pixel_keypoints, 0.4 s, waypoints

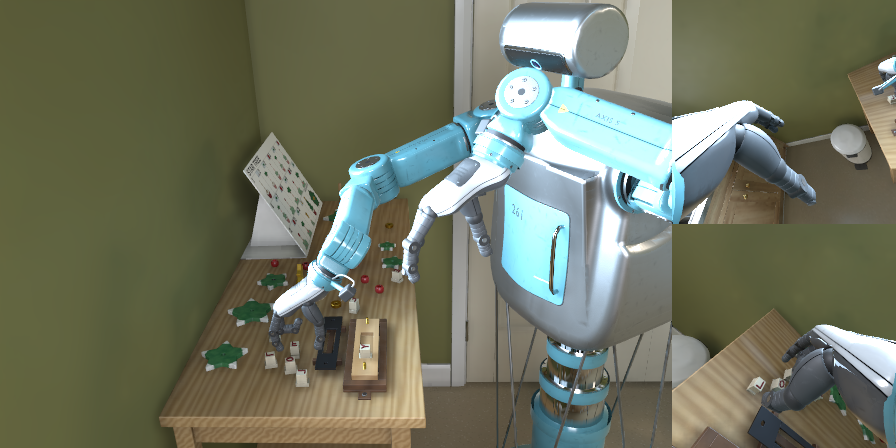R -71 227 1123, 8 92 38, -100 5 7, 37, tips 15 11 124, 15 83 125, 6 44 74. L 150 46 788, 7 92 39, 91 -21 34, 96, tips 15 12 123, 21 -106 124, 4 -106 125. Base. Camera 729, -7 -92 -38

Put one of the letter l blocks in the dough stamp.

R457610508476692508450692507t500506500i500493500m500500499 L612421500 B500500500
